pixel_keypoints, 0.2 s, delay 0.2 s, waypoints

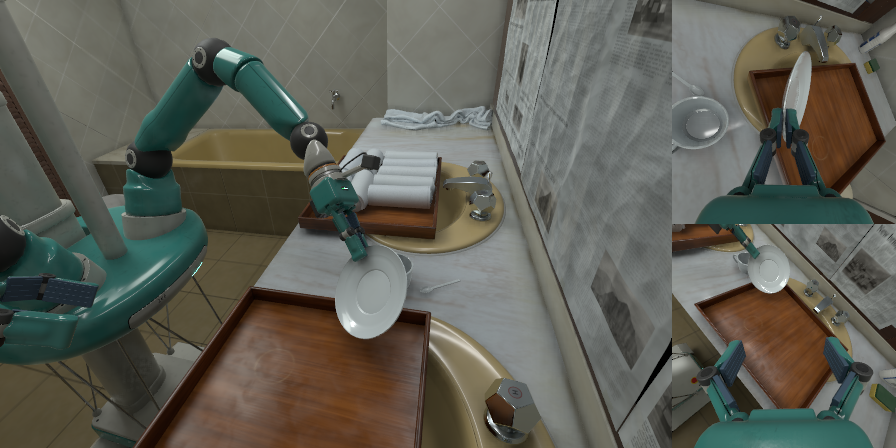R -242 85 332, 84 27 47, 46 9 -88, 96. L 41 46 581, 40 87 -29, -61 2 -79, 4. Camera 491, -9 -85 -52

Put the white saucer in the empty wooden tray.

R108595500 L479487501499577488504579484
